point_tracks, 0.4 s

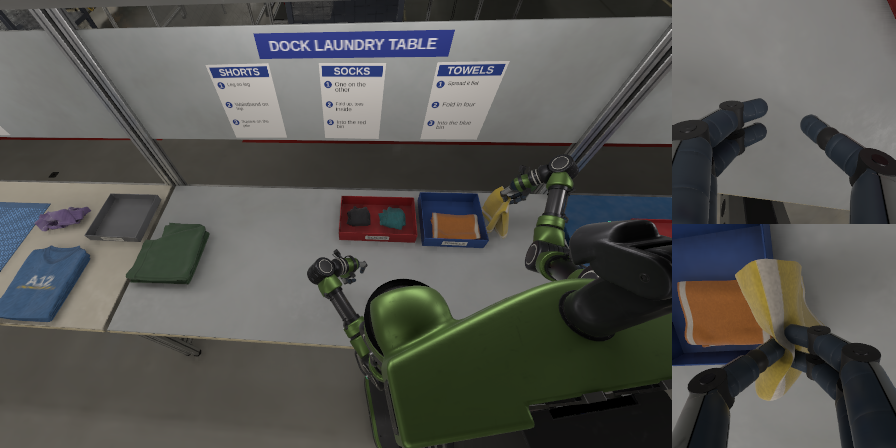R 714 -102 1246, -3 44 90, 100 9 -1, 0, tips 0 -7 144, 12 9 146, -12 7 145. L 83 201 1197, 35 37 86, 81 -58 -7, 28, tips 0 23 145, 12 -22 146, -12 -22 146. Base. Camera 1248, -5 -55 -83
0: (524.3, 182.1, 1.138)
1: (504.6, 198.2, 1.246)
2: (509.4, 198.7, 1.246)
3: (0.000, -0.007, 0.144)
4: (0.012, 0.009, 0.146)
5: (-0.012, 0.007, 0.145)
10: (346.4, 265.8, 1.094)
11: (360.7, 269.9, 1.195)
12: (351.0, 276.7, 1.199)
13: (0.000, 0.023, 0.145)
14: (0.012, -0.022, 0.146)
15: (-0.012, -0.022, 0.146)
base: (0.000, 0.000, 0.000)

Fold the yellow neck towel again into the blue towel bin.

0: (504.7, 184.1, 1.156)
1: (490.4, 201.0, 1.262)
2: (495.4, 201.1, 1.260)
3: (0.000, 0.014, 0.131)
4: (0.012, -0.009, 0.137)
5: (-0.012, -0.009, 0.137)
10: (346.3, 265.8, 1.094)
11: (360.6, 269.9, 1.195)
12: (350.9, 276.8, 1.199)
13: (0.000, 0.023, 0.146)
